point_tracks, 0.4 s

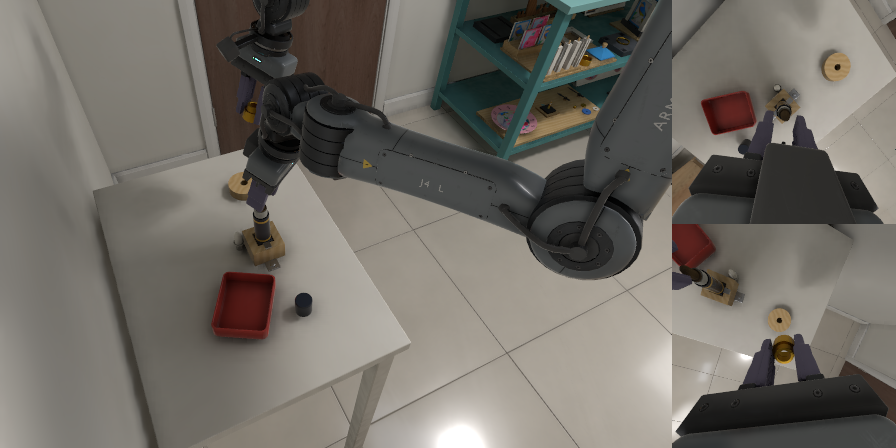R -150 -203 857, -32 68 65, -82 -54 16, 29. L -119 -48 774, -33 50 80, 43 -68 60, 30. Base. Camera 726, 6 -64 -77
0: (266.8, 47.9, 0.779)
1: (262.3, 116.6, 0.853)
2: (240.5, 102.8, 0.861)
10: (279.1, 146.5, 0.677)
11: (269.7, 183.3, 0.789)
12: (253.4, 203.1, 0.759)
base: (0.000, 0.000, 0.000)

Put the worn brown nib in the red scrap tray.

0: (266.8, 47.8, 0.779)
1: (255.9, 112.5, 0.856)
2: (246.9, 106.8, 0.859)
10: (275.6, 156.1, 0.695)
11: (266.8, 190.6, 0.806)
12: (250.8, 210.3, 0.776)
